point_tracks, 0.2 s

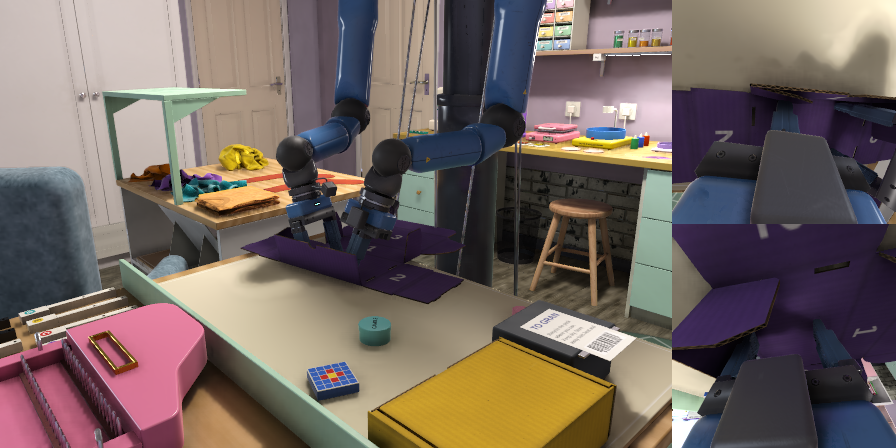R -28 65 1160, 27 96 8, 65 -24 72, 79. L 30 81 1067, -34 93 16, -70 -36 61, 0. Base. Camera 423, -3 -96 -29
0: (306.6, 199.4, 1.151)
1: (306.0, 259.7, 1.125)
2: (336.8, 246.8, 1.196)
10: (371.5, 207.4, 1.048)
11: (346.4, 261.7, 1.073)
12: (353.7, 265.9, 1.061)
base: (0.000, 0.000, 0.000)

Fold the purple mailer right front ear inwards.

0: (306.8, 202.2, 1.153)
1: (306.0, 262.5, 1.127)
2: (336.9, 249.5, 1.198)
10: (380.0, 207.8, 1.051)
11: (354.7, 262.0, 1.076)
12: (362.0, 266.1, 1.063)
